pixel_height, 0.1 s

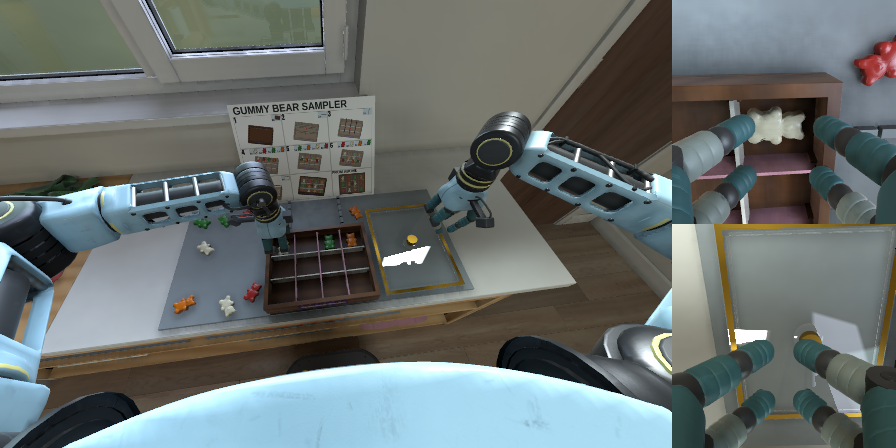R 252 435 301, 0 100 0, -99 0 -11, 11, tips 19 -13 131, 19 14 131, -19 14 131, -19 -14 131. L -150 521 305, -1 100 8, -11 -8 99, 34, tips 18 25 131, 19 -25 131, -19 -26 131, -19 25 131. Base. Camera 593, 0 83 56, 100 0 0

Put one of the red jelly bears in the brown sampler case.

R442221159500500500501t500500500i500499500m500500500r500500500 L274230081498525501498t500499500i500500500m500501500r500499500 B500500500
